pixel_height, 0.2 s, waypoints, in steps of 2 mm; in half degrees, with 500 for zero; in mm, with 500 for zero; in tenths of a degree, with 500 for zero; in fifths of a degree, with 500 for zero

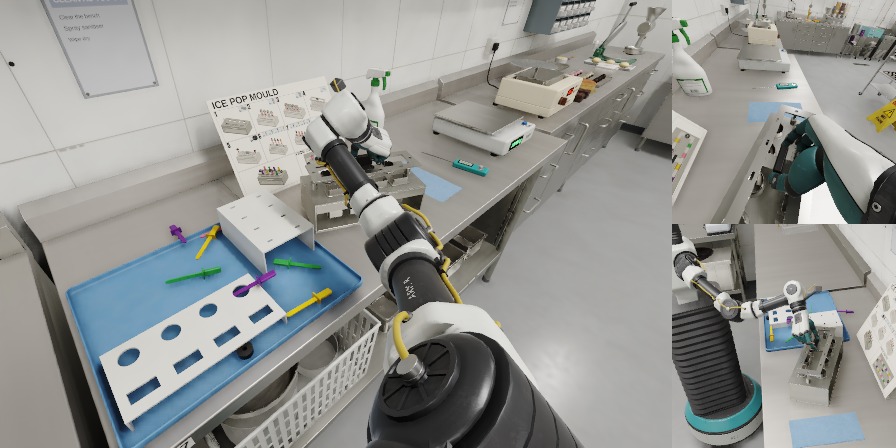R 88 402 783, -16 88 45, 95 1 32, 26, tips 15 18 124, 15 72 125, 7 45 63, -10 43 56, -22 42 51. Base. Head -57 38. Camera 1470, 1 63 78, 100 -2 0

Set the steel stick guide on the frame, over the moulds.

R364157533500499499484t502514498i502486497m500499500r500500500l501499502 B500500500
